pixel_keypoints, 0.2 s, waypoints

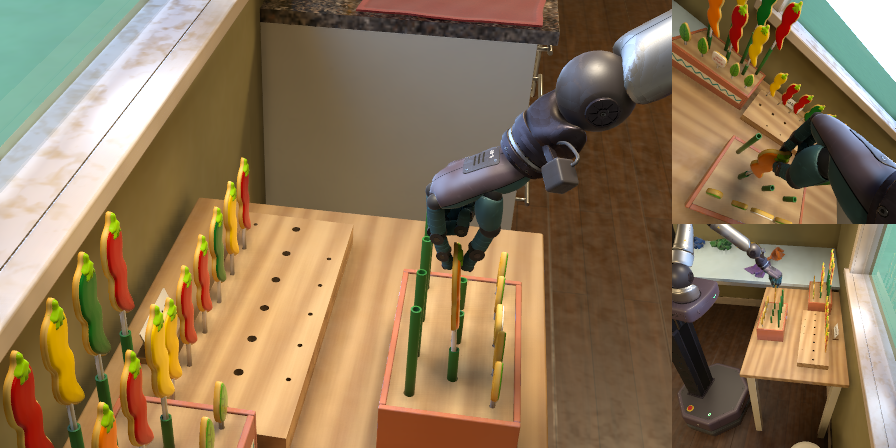R 131 38 1025, -1 82 57, -98 -12 15, 0, tips 15 36 124, 16 56 126, 6 44 67, -10 42 59, -22 41 54. Base. Camera 863, 2 -83 -56

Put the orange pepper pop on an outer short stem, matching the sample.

R648413503638556503620551502t501506498i501492498m500501500r500500500l501500499 B500501500
